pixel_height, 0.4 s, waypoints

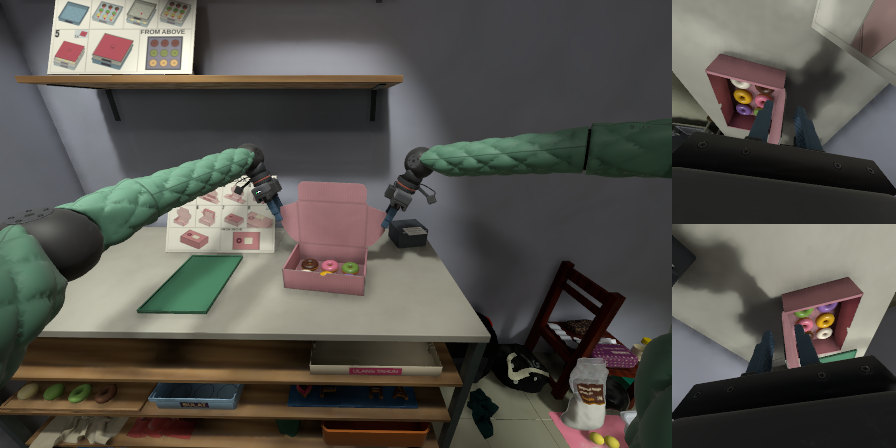R 158 335 735, -40 92 6, -16 -1 -99, 30. L -189 336 788, 40 91 -7, 14 1 99, 30. Base. Camera 508, 0 42 91, 100 0 0

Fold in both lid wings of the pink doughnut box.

R384221173500500500470 L280215173500500500470 B500500500
